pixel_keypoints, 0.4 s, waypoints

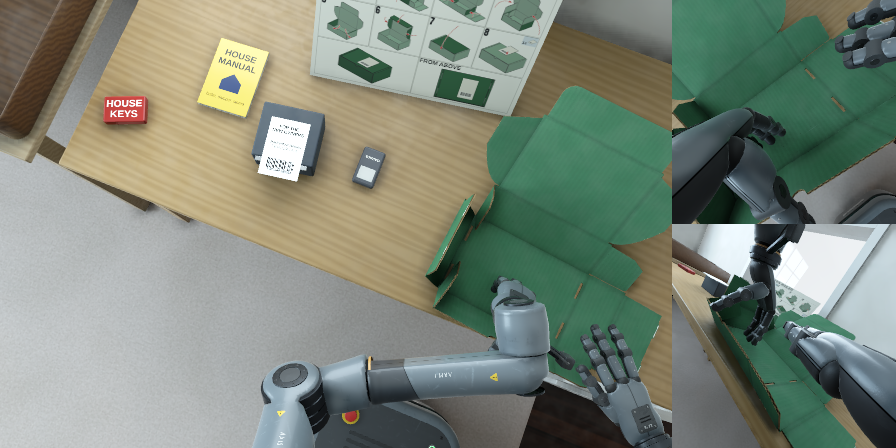R 458 277 1038, -25 -26 93, -20 -93 -32, 27, tips 58 103 74, 33 143 96, 6 150 106, -22 144 97. L 306 181 1051, -13 52 84, -44 73 -52, 96, tips 17 13 122, 29 -106 123, 6 -107 125, -18 -107 121. Base. Camera 1888, 0 -16 -99

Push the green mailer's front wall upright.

R798783500750744501749708499t501500500i500499501m500503495r500500500 L688605523653683522671608520t500500500i500500500m500500499r500500500 B500500500
